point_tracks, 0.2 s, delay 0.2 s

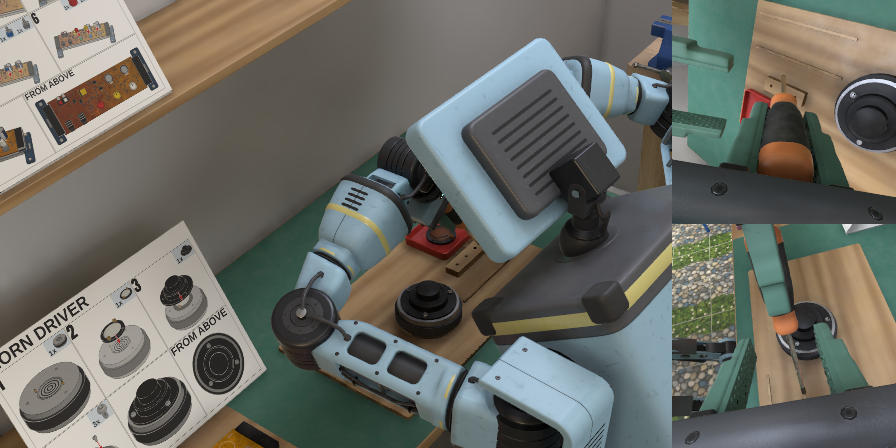R 239 -60 1925, -46 88 -9, -77 -34 55, 50. L 199 -16 1896, 43 37 82, -47 87 -15, 29. Base. Camera 1360, -7 -80 -60
0: (504.5, 126.8, 1.936)
1: (490.7, 194.5, 1.906)
2: (456.9, 181.5, 1.944)
10: (426.8, 184.9, 1.798)
11: (446.0, 225.9, 1.893)
12: (459.1, 200.9, 1.900)
base: (0.000, 0.000, 0.000)

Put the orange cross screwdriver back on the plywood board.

0: (492.8, 150.4, 1.931)
1: (478.9, 218.7, 1.901)
2: (445.2, 205.2, 1.939)
10: (426.8, 184.9, 1.798)
11: (449.9, 218.5, 1.895)
12: (455.3, 208.3, 1.898)
